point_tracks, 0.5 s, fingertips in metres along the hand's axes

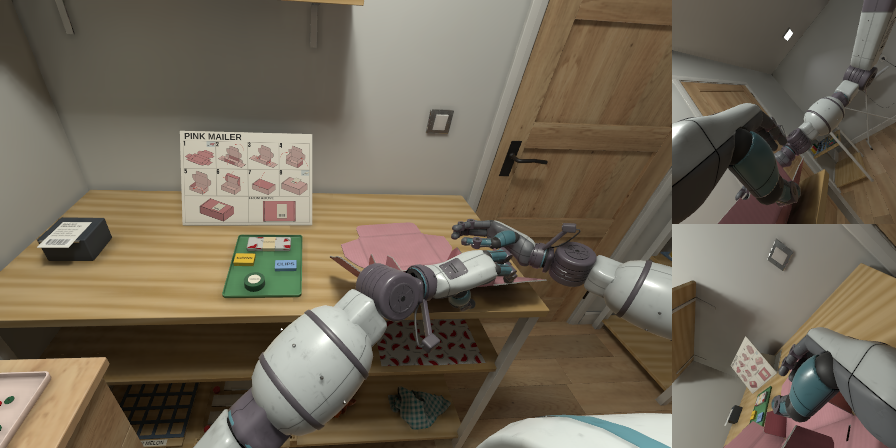R 335 31 881, -100 2 -8, -8 -43 90, 37, tips 21 30 153, 30 86 155, 6 87 154. L 306 132 681, 59 38 71, -70 68 22, 70, tips 22 -13 153, 30 -103 155, 6 -103 155. Base. Camera 649, 6 -82 -56
0: (506.2, 233.9, 0.891)
1: (467.3, 240.1, 0.855)
2: (458.2, 230.0, 0.906)
3 thumb: (0.021, 0.030, 0.153)
4 index: (0.030, 0.086, 0.155)
5 middle: (0.006, 0.087, 0.154)
10: (467.1, 271.4, 0.596)
11: (468.0, 301.5, 0.691)
12: (503.3, 273.6, 0.672)
13 thumb: (0.022, -0.013, 0.153)
14 index: (0.030, -0.103, 0.155)
15 middle: (0.006, -0.103, 0.155)
base: (0.000, 0.000, 0.000)

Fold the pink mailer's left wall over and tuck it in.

0: (506.1, 233.9, 0.891)
1: (467.3, 240.1, 0.856)
2: (458.1, 230.1, 0.906)
3 thumb: (0.022, 0.030, 0.153)
4 index: (0.030, 0.087, 0.155)
5 middle: (0.006, 0.086, 0.155)
10: (466.3, 209.4, 0.607)
11: (449.4, 257.2, 0.692)
12: (488.9, 238.4, 0.690)
15 middle: (0.006, -0.102, 0.155)
